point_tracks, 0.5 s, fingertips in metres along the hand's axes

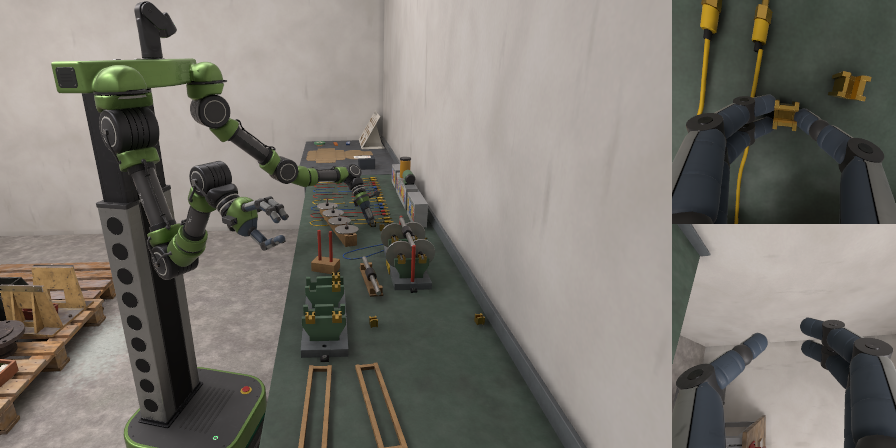R -121 8 968, 77 22 -60, -1 -94 -35, 30, tips 0 -24 145, 12 23 147, -12 23 147. L 163 -9 2087, 38 85 37, 14 34 -93, 16, tips 0 18 145, 12 -15 146, -12 -16 146. Base. Camera 1600, -2 -94 -35
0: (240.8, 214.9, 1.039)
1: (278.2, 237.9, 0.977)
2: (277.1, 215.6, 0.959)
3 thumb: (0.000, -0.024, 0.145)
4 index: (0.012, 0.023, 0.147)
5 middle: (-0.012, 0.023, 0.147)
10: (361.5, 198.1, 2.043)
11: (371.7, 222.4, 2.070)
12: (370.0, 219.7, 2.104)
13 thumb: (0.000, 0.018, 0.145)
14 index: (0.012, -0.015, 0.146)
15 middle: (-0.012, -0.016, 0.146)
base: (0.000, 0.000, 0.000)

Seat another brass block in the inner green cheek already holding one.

0: (240.8, 214.9, 1.039)
1: (278.2, 238.0, 0.976)
2: (277.1, 215.6, 0.959)
3 thumb: (0.000, -0.023, 0.145)
5 middle: (-0.012, 0.024, 0.146)
10: (361.4, 191.4, 2.033)
11: (371.3, 215.3, 2.068)
12: (370.4, 213.8, 2.087)
13 thumb: (0.000, -0.006, 0.133)
14 index: (0.012, 0.004, 0.138)
15 middle: (-0.012, 0.005, 0.137)
